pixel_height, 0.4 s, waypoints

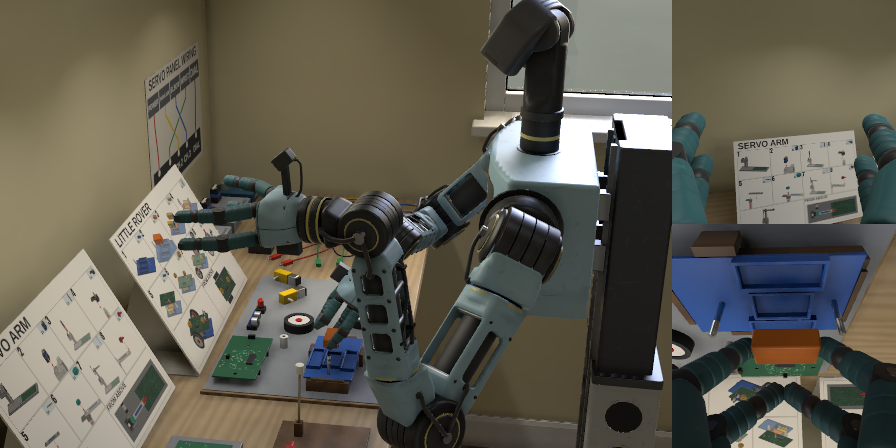R -13 878 1685, -54 84 9, -16 0 -99, 42, tips 19 -27 131, 19 31 131, -19 6 125, -19 -7 125. L -160 495 1276, -93 7 37, 37 -3 93, 112, tips 19 66 131, 19 -66 131, -19 -66 131, -19 66 131. Base. Camera 980, 0 37 93, 100 0 0

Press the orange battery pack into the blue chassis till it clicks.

R327331096500500500485t500518495i500470490m500497499r500503499 L210211485500500500500
